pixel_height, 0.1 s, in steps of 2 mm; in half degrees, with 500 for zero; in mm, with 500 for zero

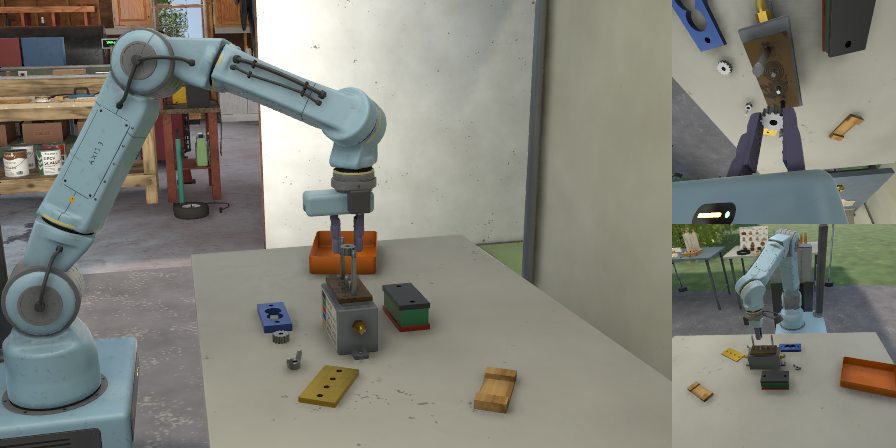R 24 329 1138, 0 100 1, 98 0 21, 23. Camera 1292, 0 25 97, 100 2 0

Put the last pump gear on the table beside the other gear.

R345228495500500500491
